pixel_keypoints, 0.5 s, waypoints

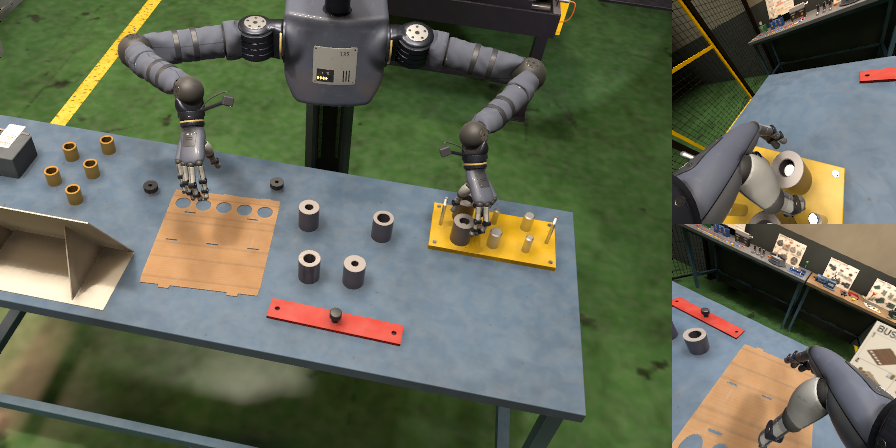R -314 -110 1715, 24 71 66, -17 70 -69, 96, tips 15 -12 123, 21 106 124, 4 106 125, -13 107 122, -28 104 102. L 339 -12 1811, -27 75 61, -48 -65 59, 79, tips 14 0 124, 23 -94 126, 6 -94 125, -10 -41 61, -22 -40 54. Base. Camera 1371, 5 -69 -72

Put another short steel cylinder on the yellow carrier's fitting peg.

R356376500t500500500i500500500m500500500r500500500l500500500 L620410478593449477613482479t501500501i500501500m500500501r500500504l501501503 B500500500
